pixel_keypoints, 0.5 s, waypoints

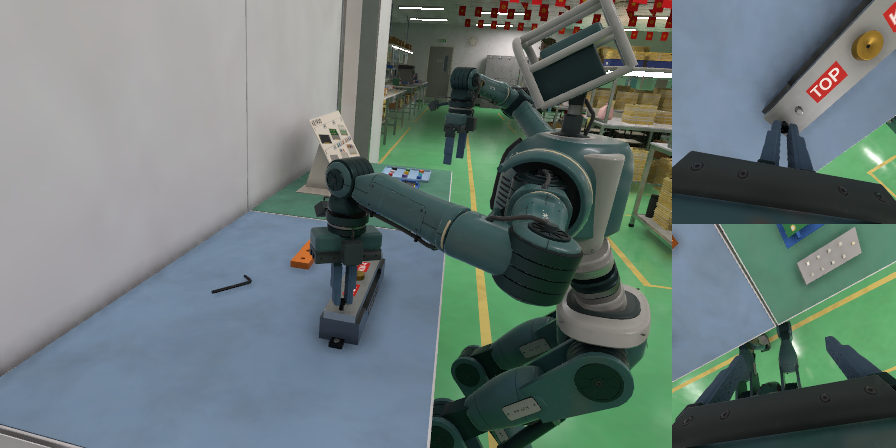R 331 -188 1299, -5 94 33, 50 -26 83, 110. L 11 124 793, -5 95 32, 96 -4 27, 10. Base. Camera 458, 5 -94 -33

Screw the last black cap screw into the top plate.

R622334500 L509516504511612502500613505 B500500500
